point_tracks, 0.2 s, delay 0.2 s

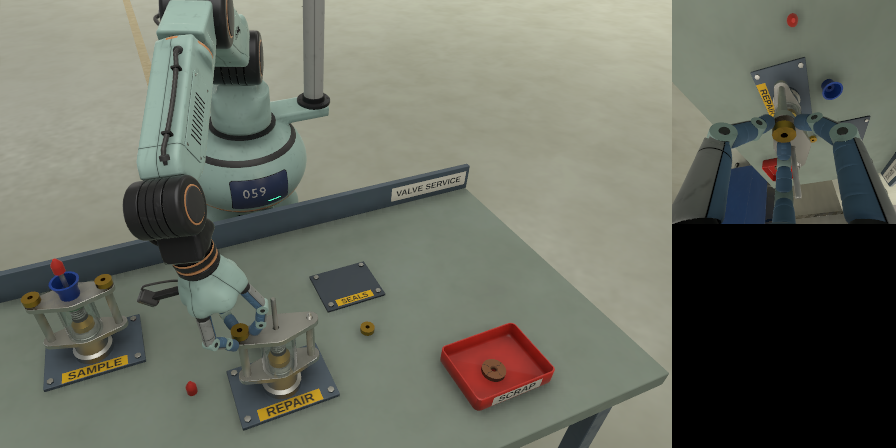R -148 162 770, 22 72 66, 36 -68 63, 27, tips 0 -21 147, 19 11 147, -19 11 147. Base. Camera 1566, 0 -79 -61
0: (207.5, 278.5, 0.691)
1: (230.1, 342.9, 0.755)
2: (245.1, 317.4, 0.785)
3: (0.000, -0.021, 0.147)
4: (0.019, 0.011, 0.147)
5: (-0.019, 0.011, 0.147)
base: (0.000, 0.000, 0.000)

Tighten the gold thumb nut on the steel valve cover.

0: (208.0, 277.8, 0.691)
1: (231.1, 337.3, 0.761)
2: (243.7, 322.7, 0.777)
3: (0.000, -0.012, 0.144)
4: (0.010, 0.005, 0.143)
5: (-0.010, 0.006, 0.143)
